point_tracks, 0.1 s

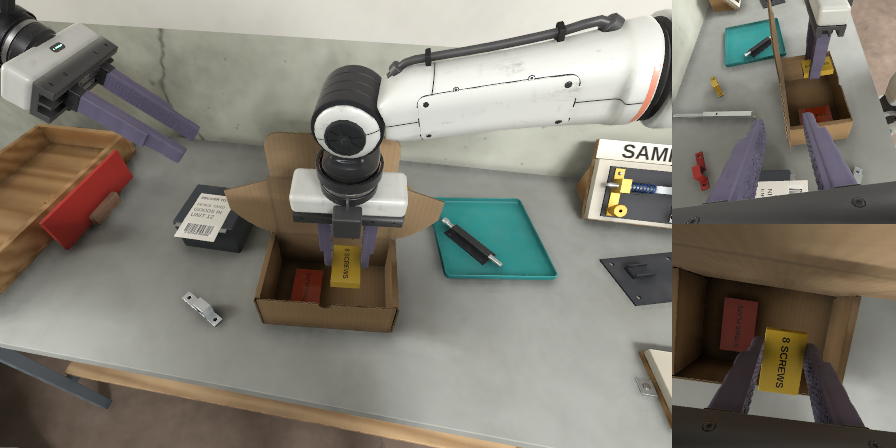R 17 50 500, 1 57 82, 100 5 -5, 43. L -211 -115 449, 76 47 44, -8 75 -66, 40. Base. Head 4 48. Camera 1353, 0 -66 -75
0: (347.5, 208.0, 0.401)
1: (325.4, 254.4, 0.502)
2: (366.5, 256.8, 0.499)
10: (83.8, 80.9, 0.396)
11: (171.6, 152.2, 0.429)
12: (188.7, 126.7, 0.469)
base: (0.000, 0.000, 0.000)
head: (0.078, 0.846)

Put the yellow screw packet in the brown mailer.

0: (348.2, 212.0, 0.408)
1: (326.6, 256.9, 0.508)
2: (366.2, 259.3, 0.505)
10: (83.8, 81.1, 0.396)
11: (171.5, 152.4, 0.429)
12: (188.7, 126.9, 0.469)
